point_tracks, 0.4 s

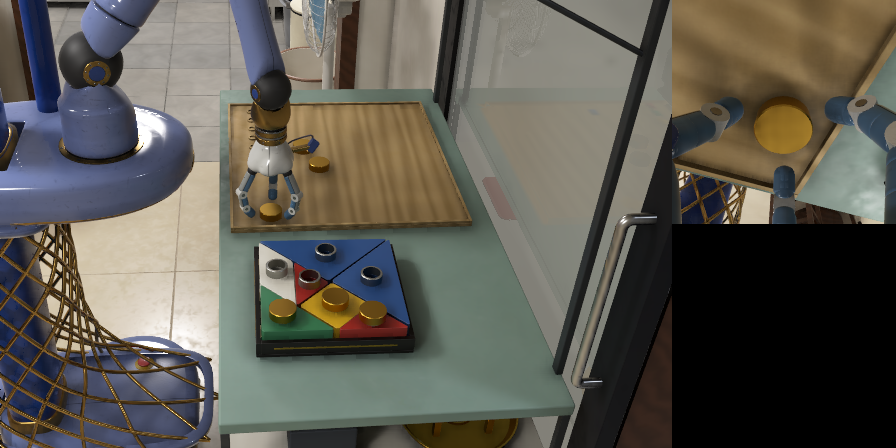R -129 -37 1640, -5 82 57, -3 57 -82, 66, tips 0 -41 147, 36 21 147, -36 21 147. Base. Camera 1796, 5 -82 -58
0: (269.9, 151.3, 1.572)
1: (271.8, 192.4, 1.676)
2: (267.7, 216.6, 1.605)
3: (0.000, -0.041, 0.147)
4: (0.036, 0.021, 0.147)
5: (-0.036, 0.021, 0.147)
base: (0.000, 0.000, 0.000)

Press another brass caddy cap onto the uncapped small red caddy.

0: (269.8, 155.3, 1.576)
1: (271.6, 196.2, 1.679)
2: (268.1, 219.5, 1.612)
3: (0.000, -0.038, 0.147)
4: (0.033, 0.019, 0.147)
5: (-0.033, 0.019, 0.147)
